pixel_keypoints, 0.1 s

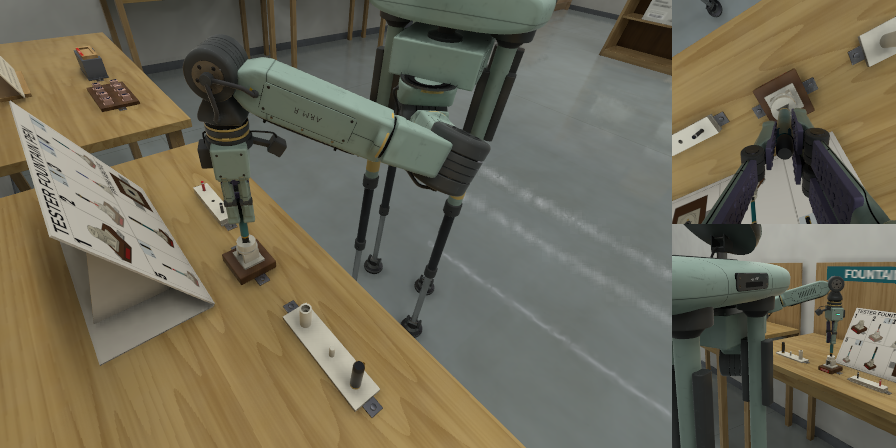R -170 -26 640, -6 73 68, 19 67 -71, 14. Camera 569, 6 -74 -67

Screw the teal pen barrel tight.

R395390500405464508405490492
